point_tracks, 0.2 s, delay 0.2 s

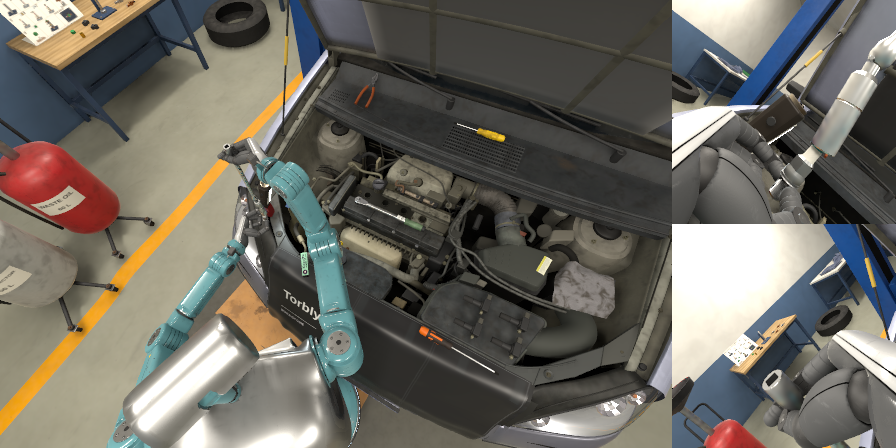R -292 -174 811, -97 9 24, 5 -84 54, 0, tips 8 51 119, 18 43 122, 6 46 62. L -237 -19 1126, 93 -31 20, 36 86 -36, 2, tips 19 -34 106, 19 -57 108, 7 -45 63. Base. Camera 2006, -7 -48 -88
0: (264.0, 148.1, 0.783)
1: (220.3, 158.0, 0.806)
2: (222.2, 152.4, 0.816)
3: (0.008, 0.051, 0.119)
4: (0.018, 0.043, 0.122)
5: (0.006, 0.046, 0.062)
10: (235.0, 228.1, 1.102)
11: (269.3, 220.2, 1.122)
12: (267.6, 215.0, 1.130)
13: (0.019, -0.034, 0.106)
14: (0.019, -0.057, 0.108)
15: (0.007, -0.045, 0.063)
base: (0.000, 0.000, 0.000)

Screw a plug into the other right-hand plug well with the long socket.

0: (264.0, 147.9, 0.782)
1: (220.3, 157.8, 0.805)
2: (222.2, 152.1, 0.816)
3: (0.014, 0.052, 0.119)
4: (0.017, 0.046, 0.123)
5: (0.006, 0.046, 0.063)
10: (233.4, 225.5, 1.106)
11: (267.5, 217.5, 1.127)
12: (265.9, 212.8, 1.134)
13: (0.019, -0.040, 0.103)
14: (0.020, -0.051, 0.105)
